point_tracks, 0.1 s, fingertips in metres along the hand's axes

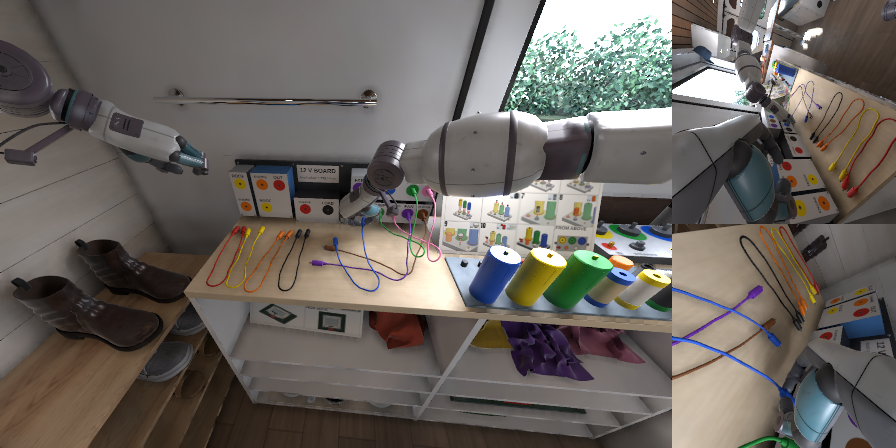R 89 -3 715, 36 44 82, -93 10 35, 0, tips 23 44 133, 27 72 135, 8 56 79. L -336 -122 518, 5 24 97, -100 -4 7, 13, tips 24 -34 133, 26 -82 135, 9 -54 93. Base. Head 0 35. Camera 455, 0 -81 -58
0: (351.6, 202.7, 0.616)
1: (366.0, 221.7, 0.711)
2: (359.9, 222.3, 0.718)
3 thumb: (0.023, 0.044, 0.133)
4 index: (0.027, 0.072, 0.135)
5 middle: (0.008, 0.056, 0.079)
10: (144.2, 138.8, 0.402)
11: (183.0, 170.1, 0.519)
12: (196.7, 170.5, 0.517)
13 thumb: (0.024, -0.034, 0.133)
14 index: (0.026, -0.082, 0.135)
15 middle: (0.009, -0.054, 0.093)
base: (0.000, 0.000, 0.000)
head: (-0.002, 0.619)

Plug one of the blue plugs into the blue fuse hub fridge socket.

0: (352.5, 199.3, 0.621)
1: (367.2, 219.6, 0.713)
2: (361.2, 221.0, 0.719)
3 thumb: (0.027, 0.062, 0.124)
4 index: (0.030, 0.057, 0.127)
10: (144.3, 138.9, 0.402)
11: (183.0, 170.1, 0.520)
12: (196.8, 170.5, 0.517)
14 index: (0.025, -0.083, 0.135)
15 middle: (0.009, -0.055, 0.093)
